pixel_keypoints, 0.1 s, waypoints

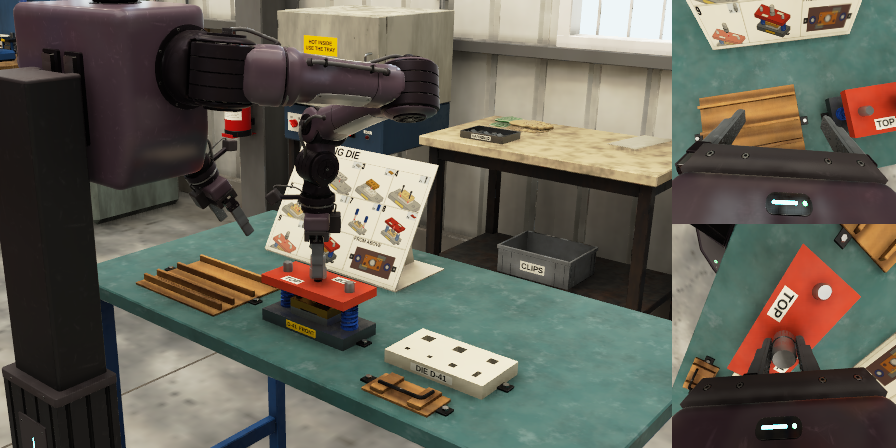R -35 87 1660, 0 95 30, 2 -30 95, 33. L -220 -5 1807, 41 73 54, 57 26 -78, 110. Base. Camera 724, 0 -95 -31

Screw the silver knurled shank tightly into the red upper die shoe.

R480480500481569510481564491 L370432500412507500384484500 B500501500
